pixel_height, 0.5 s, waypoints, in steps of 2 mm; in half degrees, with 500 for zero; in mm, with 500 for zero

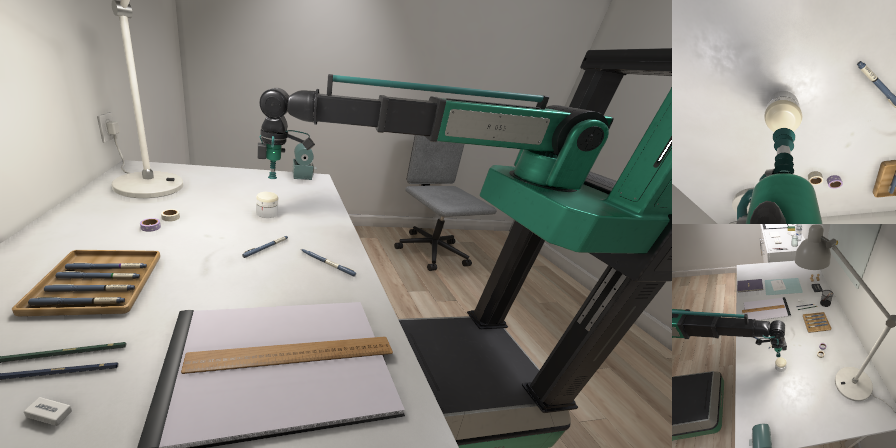R -137 292 805, 0 100 0, 21 0 -98, 40. Camera 1146, 6 45 89, 99 -13 0

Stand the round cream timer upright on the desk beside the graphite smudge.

R284163448
